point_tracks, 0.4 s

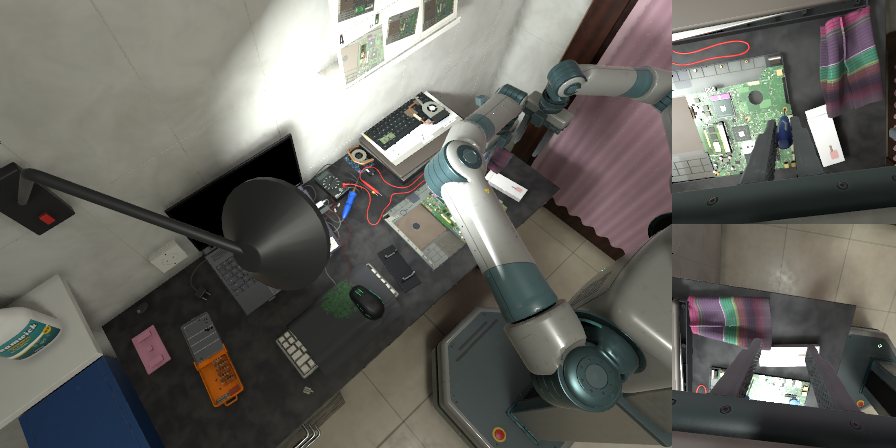R 596 -246 1212, 5 47 88, 64 66 -39, 61. L 457 -191 1222, 5 47 88, 79 -55 25, 19. Base. Camera 1131, -5 -47 -88
0: (542.3, 116.7, 1.106)
1: (515.6, 136.8, 1.227)
2: (537.1, 151.8, 1.196)
10: (491.9, 136.7, 1.117)
11: (484.7, 159.0, 1.227)
12: (476.0, 165.4, 1.217)
base: (0.000, 0.000, 0.000)

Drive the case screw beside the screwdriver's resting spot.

0: (542.4, 116.7, 1.106)
1: (515.6, 136.8, 1.227)
2: (537.1, 151.8, 1.196)
10: (492.2, 137.4, 1.114)
11: (479.8, 160.2, 1.225)
12: (481.5, 165.4, 1.215)
